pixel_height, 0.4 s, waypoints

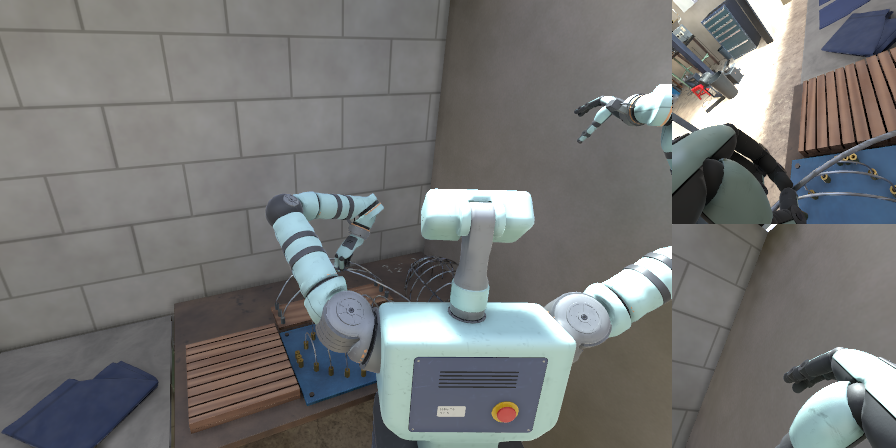R 600 139 920, -34 70 63, 29 -55 78, 81, tips 13 -10 103, 18 89 104, 3 90 105. L 17 568 952, -8 99 15, 54 -9 84, 0, tips 15 -33 90, 16 -44 92, 6 -37 54. Base. Camera 827, 0 40 92, 100 0 0

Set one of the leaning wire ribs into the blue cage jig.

R580124687500500500500 L359278251499448500500t503482487i504518485m500500500 B500500500
